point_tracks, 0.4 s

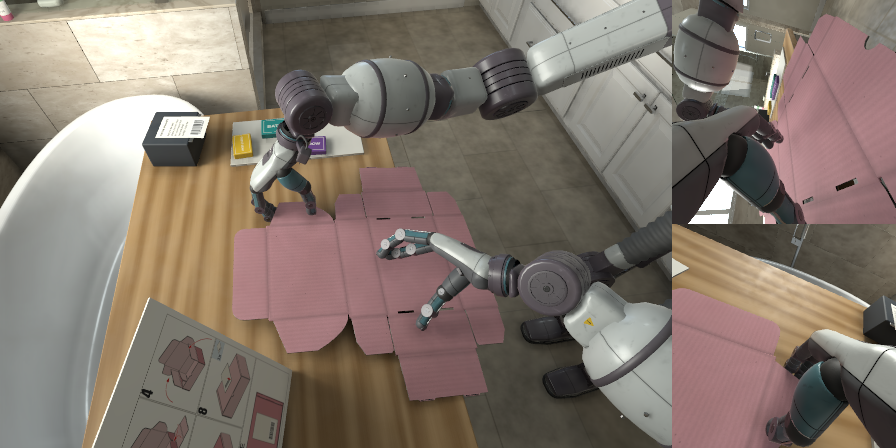R -94 -27 873, 32 66 68, -94 17 29, 61, tips 22 17 153, 30 98 155, 6 98 155. L 129 112 754, -69 55 47, 36 82 -44, 119, tips 22 14 151, 30 -128 154, 6 -130 154. Base. Camera 723, -2 -59 -81
0: (266.0, 168.1, 0.791)
1: (308.4, 206.8, 0.861)
2: (273.7, 213.6, 0.884)
3: (0.022, 0.017, 0.153)
4: (0.030, 0.098, 0.155)
5: (0.006, 0.098, 0.155)
10: (459.6, 250.0, 0.698)
11: (422.5, 319.1, 0.723)
12: (389.4, 251.8, 0.785)
13: (0.022, 0.014, 0.151)
14: (0.030, -0.128, 0.154)
15: (0.006, -0.130, 0.154)
base: (0.000, 0.000, 0.000)

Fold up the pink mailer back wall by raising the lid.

0: (266.0, 168.1, 0.791)
1: (308.3, 206.9, 0.861)
2: (273.8, 213.6, 0.884)
10: (463.0, 260.4, 0.712)
11: (417.7, 324.5, 0.728)
12: (396.1, 257.6, 0.806)
13: (0.022, 0.014, 0.152)
14: (0.030, -0.130, 0.154)
15: (0.006, -0.129, 0.154)
